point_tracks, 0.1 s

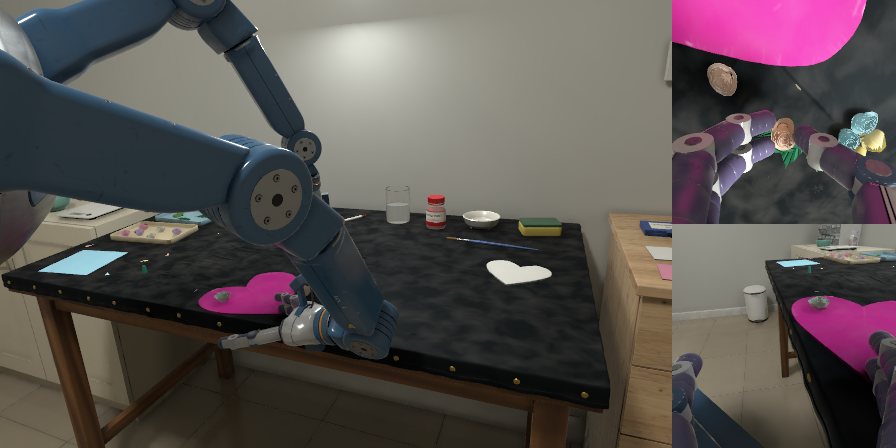R -139 172 818, -82 8 57, 53 -30 79, 126, tips 0 -75 146, 12 74 147, -12 74 147. L -43 66 991, 11 93 35, -10 -34 94, 13, tips 0 16 145, 12 -15 146, -12 -14 146. Camera 425, -5 -95 -30
0: (309.5, 323.2, 0.750)
1: (226.7, 341.1, 0.760)
2: (281.8, 302.1, 0.876)
3: (0.000, -0.075, 0.146)
4: (0.012, 0.074, 0.147)
5: (-0.012, 0.074, 0.147)
10: (307.5, 200.5, 0.950)
11: (314.5, 250.7, 1.007)
12: (315.5, 256.8, 0.976)
13: (0.000, 0.016, 0.145)
14: (0.012, -0.015, 0.146)
15: (-0.012, -0.014, 0.146)

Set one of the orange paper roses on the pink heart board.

0: (309.3, 323.7, 0.750)
1: (226.3, 341.2, 0.761)
2: (281.8, 303.4, 0.877)
5: (-0.012, 0.076, 0.146)
10: (285.7, 201.2, 0.960)
11: (291.7, 251.0, 1.017)
12: (294.1, 256.4, 0.989)
13: (0.000, 0.014, 0.144)
14: (0.012, -0.013, 0.146)
15: (-0.012, -0.013, 0.146)
